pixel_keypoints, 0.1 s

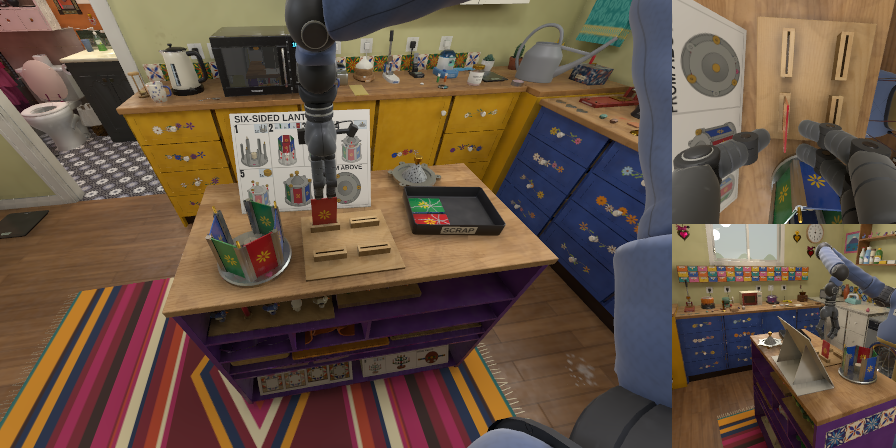R -34 -99 677, 1 72 69, 15 68 -72, 31, tips 0 -28 177, 15 26 178, -15 26 178. Camera 555, 0 -73 -68

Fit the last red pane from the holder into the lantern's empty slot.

R484382510486439504487453512t500504499i500497500m500498500
